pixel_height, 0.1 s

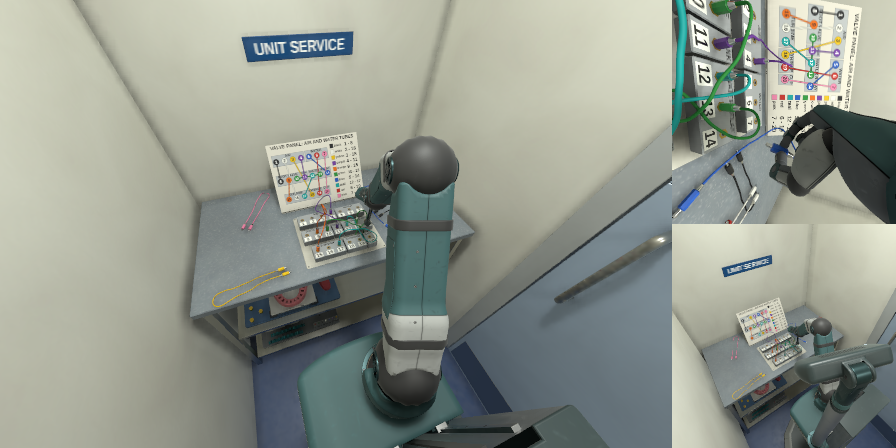R 146 614 700, 51 74 45, -67 0 74, 0, tips 18 35 106, 20 57 108, 7 44 63. Base. Head -19 47. Camera 740, 0 73 68, 100 0 0

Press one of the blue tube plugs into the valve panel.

R369206095500500500499t500511495i500490494m500500500 B500500500
